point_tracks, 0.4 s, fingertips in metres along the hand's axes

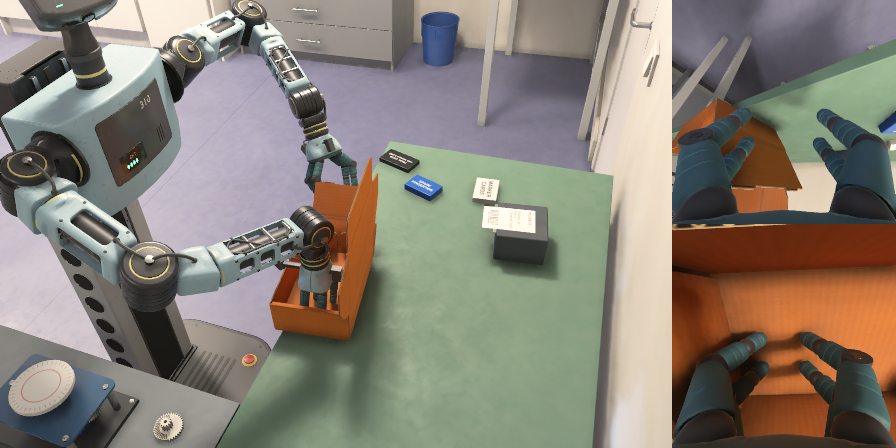R -31 174 1259, 7 75 66, 27 -65 71, 34, tips 19 -25 131, 19 25 131, -19 25 131, -19 -25 131. L 1 -87 1455, 33 93 17, 80 -38 46, 67, tips 18 42 131, 19 -42 131, -19 -42 131, -19 42 131. Base. Camera 1770, -7 -75 -65
0: (315.1, 265.0, 1.180)
1: (316.6, 314.3, 1.240)
2: (323.9, 295.5, 1.278)
3 thumb: (0.019, -0.025, 0.131)
4 index: (0.019, 0.025, 0.131)
5 middle: (-0.019, 0.025, 0.131)
6 ring: (-0.019, -0.025, 0.131)
10: (318.9, 141.2, 1.434)
11: (349.6, 181.5, 1.475)
12: (321.0, 193.9, 1.435)
13 thumb: (0.018, 0.042, 0.131)
14 index: (0.019, -0.042, 0.131)
15 middle: (-0.019, -0.042, 0.131)
16 ring: (-0.019, 0.042, 0.131)
base: (0.000, 0.000, 0.000)

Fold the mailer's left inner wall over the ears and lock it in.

0: (315.3, 268.7, 1.187)
1: (316.5, 317.8, 1.246)
2: (324.0, 298.7, 1.285)
3 thumb: (0.018, -0.024, 0.132)
4 index: (0.019, 0.026, 0.132)
5 middle: (-0.019, 0.026, 0.132)
6 ring: (-0.019, -0.024, 0.131)
10: (323.6, 142.4, 1.357)
11: (346.3, 188.7, 1.411)
12: (321.9, 197.9, 1.349)
